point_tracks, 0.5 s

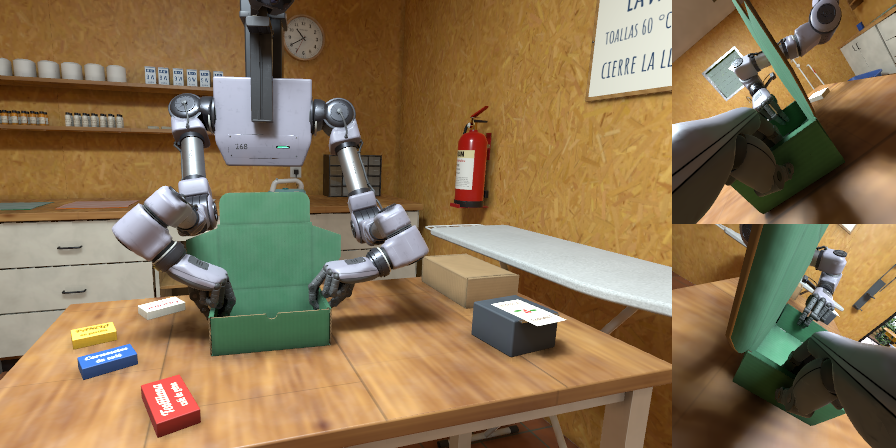R -250 184 838, 6 96 27, 98 -11 17, 3, tips 13 40 123, 21 58 125, 5 58 125, -12 43 56, -28 40 51. L -27 176 882, -45 89 7, 87 42 26, 8, tips 15 -40 121, 22 -63 125, 5 -63 125, -12 -43 56, -28 -40 51. Base. Camera 380, 2 -98 -17
0: (204.3, 257.8, 0.806)
1: (207.0, 313.8, 0.836)
2: (218.7, 312.1, 0.840)
3: (0.013, 0.040, 0.123)
4: (0.021, 0.058, 0.125)
5: (0.005, 0.058, 0.125)
6: (-0.012, 0.043, 0.056)
7: (-0.028, 0.040, 0.051)
10: (347.7, 255.4, 0.875)
11: (328.1, 307.1, 0.886)
12: (316.8, 302.4, 0.879)
13: (0.015, -0.040, 0.121)
14: (0.022, -0.063, 0.125)
15: (0.005, -0.063, 0.125)
16: (-0.012, -0.043, 0.056)
17: (-0.028, -0.040, 0.051)
base: (0.000, 0.000, 0.000)

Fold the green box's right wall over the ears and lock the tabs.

0: (204.4, 261.4, 0.809)
1: (207.6, 316.8, 0.840)
2: (217.7, 315.4, 0.843)
3: (0.019, 0.068, 0.109)
4: (0.020, 0.041, 0.117)
5: (0.005, 0.043, 0.117)
7: (-0.027, 0.039, 0.052)
10: (339.5, 253.2, 0.871)
11: (326.1, 306.3, 0.886)
12: (317.4, 304.2, 0.881)
13: (0.018, -0.062, 0.111)
14: (0.021, -0.046, 0.119)
15: (0.005, -0.049, 0.118)
